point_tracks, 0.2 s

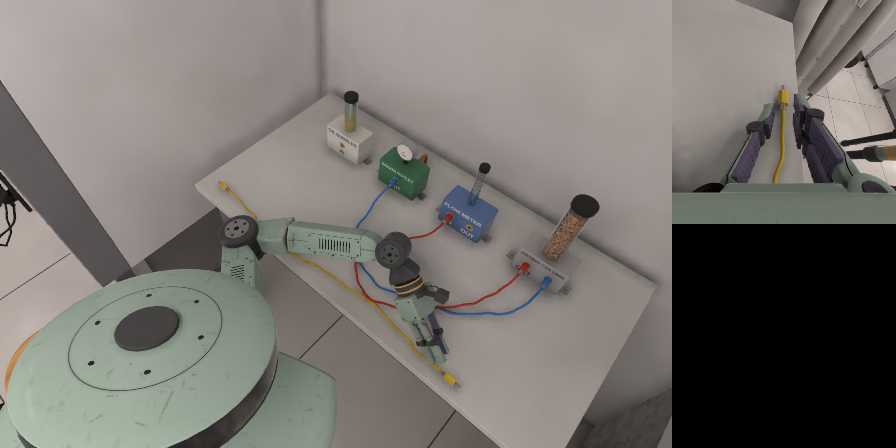R 226 279 1002, 41 91 8, -65 35 -67, 24. Base. Camera 1026, 0 -59 -80
0: (415.6, 300.7, 0.992)
1: (442.1, 344.1, 1.016)
2: (432.1, 354.7, 0.987)
base: (0.000, 0.000, 0.000)

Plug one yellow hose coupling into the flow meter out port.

0: (420.2, 306.8, 0.990)
1: (446.2, 350.0, 1.015)
2: (436.4, 360.9, 0.986)
